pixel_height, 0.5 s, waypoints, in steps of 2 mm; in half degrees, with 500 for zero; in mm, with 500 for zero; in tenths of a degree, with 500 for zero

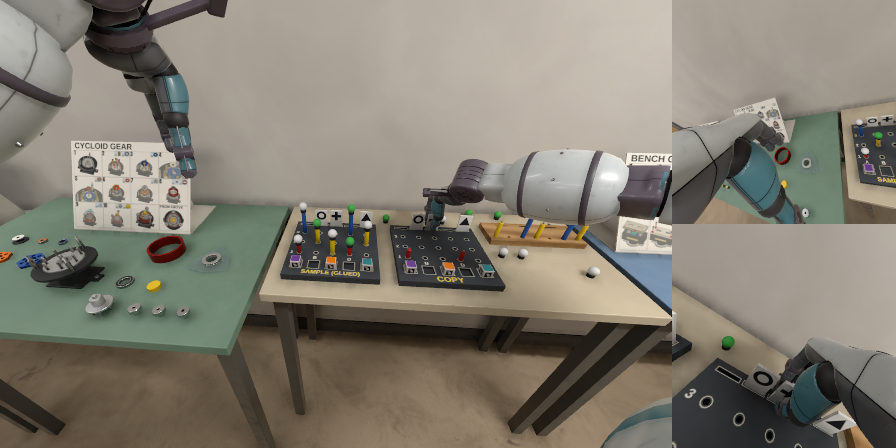R 320 485 721, 1 100 8, 10 -8 99, 2, tips 21 46 153, 34 68 154, 10 68 154. L -249 143 419, 0 100 0, 50 0 -86, 119, tips 22 14 152, 30 -130 154, 6 -130 154. Base. Camera 1351, 0 56 83, 100 0 0

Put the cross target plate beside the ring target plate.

R432222434500500500514t500492500i500509500m500509500 L182151604 B500500500
